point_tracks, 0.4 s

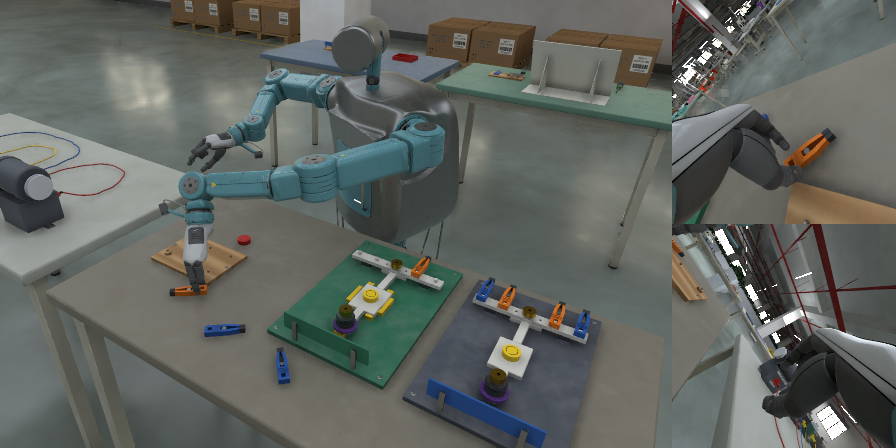R -430 -183 1552, -67 73 13, -42 -22 -88, 29, tips 15 17 124, 15 77 125, 6 44 74. L -322 137 1166, -2 86 51, -16 -50 85, 16, tips 15 -25 124, 15 -69 125, 7 -43 74. Base. Camera 748, 2 -86 -51
0: (221.4, 135.0, 1.536)
1: (201.8, 166.6, 1.574)
2: (191.4, 161.4, 1.531)
3: (0.015, 0.017, 0.124)
4: (0.015, 0.077, 0.125)
5: (0.006, 0.044, 0.074)
10: (190.6, 238.2, 1.105)
11: (197.5, 277.1, 1.181)
12: (196.4, 286.4, 1.151)
13: (0.015, -0.025, 0.124)
14: (0.015, -0.069, 0.125)
15: (0.007, -0.043, 0.074)
base: (0.000, 0.000, 0.000)

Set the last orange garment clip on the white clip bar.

0: (221.4, 135.0, 1.536)
1: (201.8, 166.5, 1.574)
2: (191.4, 161.4, 1.531)
4: (0.015, 0.077, 0.126)
5: (0.006, 0.044, 0.073)
10: (191.4, 243.6, 1.113)
11: (198.2, 281.8, 1.189)
12: (197.1, 291.3, 1.158)
14: (0.015, -0.069, 0.126)
